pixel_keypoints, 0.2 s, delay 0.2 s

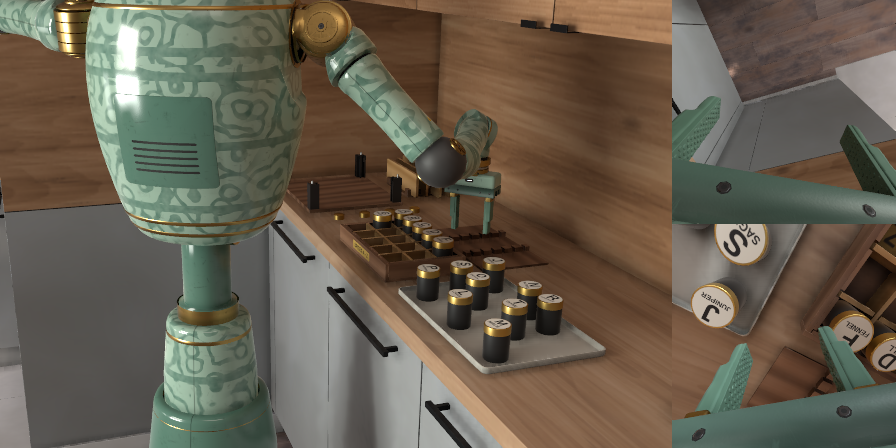R 294 3 1823, 0 95 30, -87 -15 47, 62. L -533 -333 2078, -1 95 30, -98 -7 19, 110. Base. Camera 674, 1 -95 -30

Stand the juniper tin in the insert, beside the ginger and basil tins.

R658449471674535470637525472 L283226500262298500310301500 B500500500
